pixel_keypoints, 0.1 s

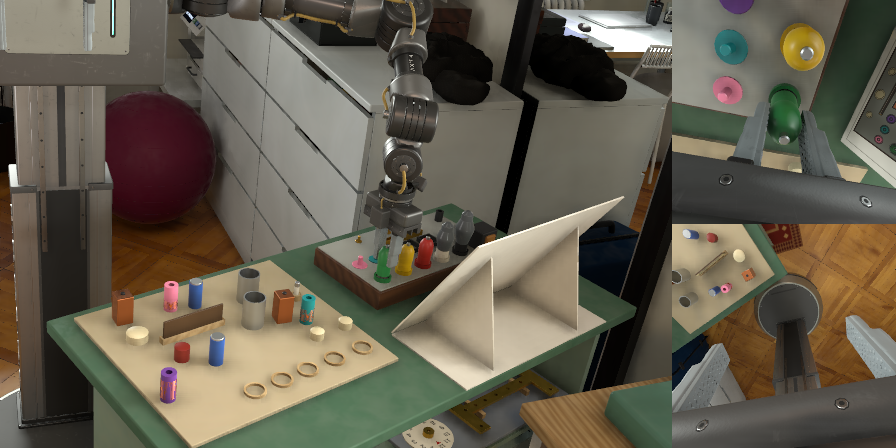R -433 -273 1321, -12 88 46, -93 6 -36, 110. L 96 63 1719, -12 88 46, 64 42 -64, 28. Base. Camera 925, 12 -88 -46

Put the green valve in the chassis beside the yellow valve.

R209121500 L558466500552551505545543495 B500500500
